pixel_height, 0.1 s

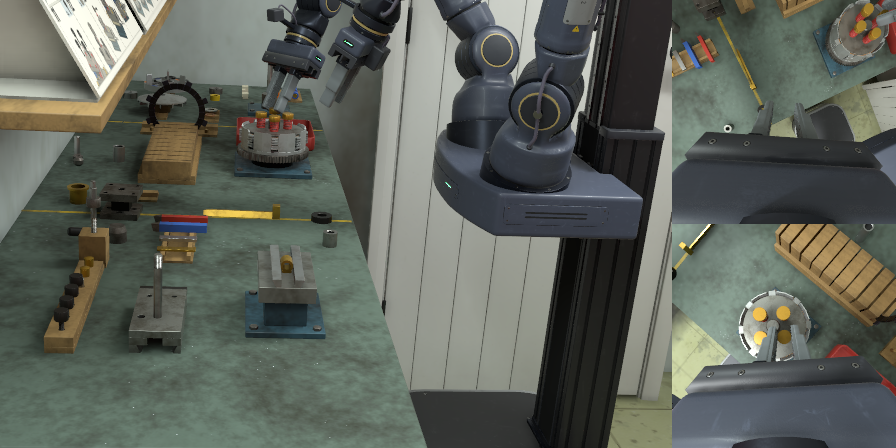R -91 390 1794, -32 86 -39, -77 0 64, 20. L 16 313 1532, -38 91 18, 42 -1 91, 30. Base. Camera 507, 2 33 94, 100 -7 0

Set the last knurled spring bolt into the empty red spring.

R274104116500500500515 L332095194 B500500500
